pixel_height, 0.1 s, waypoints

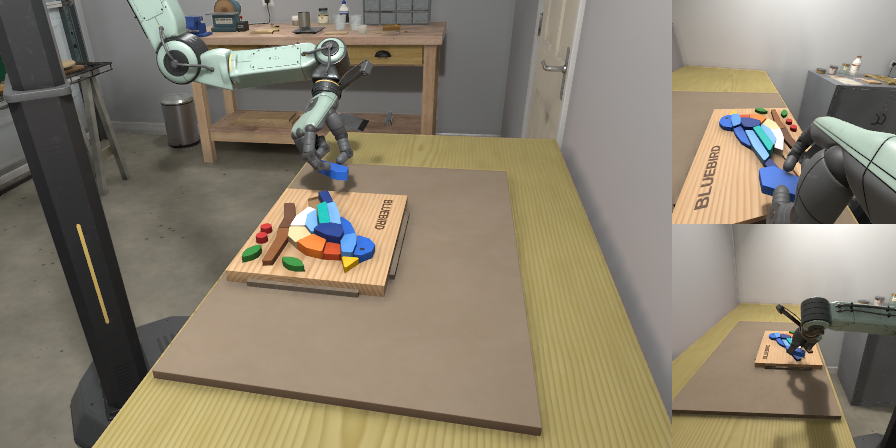R -20 415 1030, 31 89 -34, -71 -3 -70, 13, tips 22 34 129, 23 76 131, 8 54 76, -13 51 67. Base. Camera 509, -2 47 88, 100 4 0

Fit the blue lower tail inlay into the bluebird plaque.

R330170093500510501487t500505497i501492497m500499501r500500500 B500500500
